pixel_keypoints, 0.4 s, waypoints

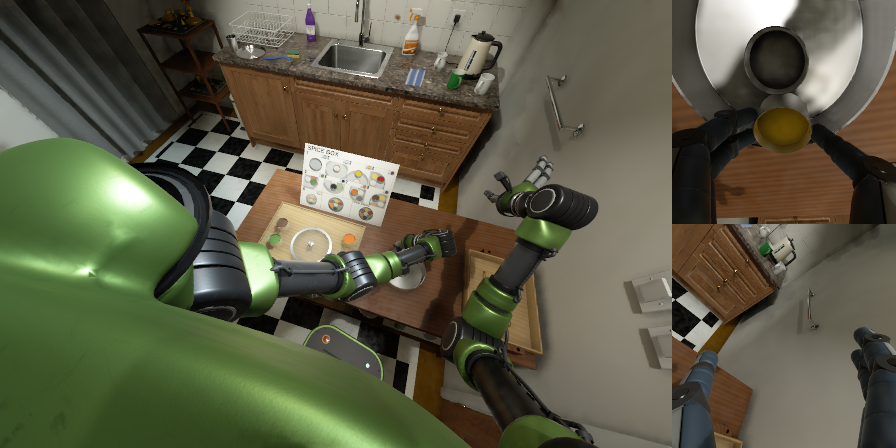R 504 -125 633, 49 -55 67, 51 -44 -74, 126, tips 0 -75 146, 12 74 147, -12 74 147. L 296 126 936, 7 43 90, -86 -44 28, 49, tips 0 33 145, 12 -33 147, -12 -33 147. Base. Camera 1729, 0 -52 -86

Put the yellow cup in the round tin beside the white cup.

R678463500t500500500i500500500m500500500 L575533521563543516574551521t500492498i500508499m500508499 B500500500
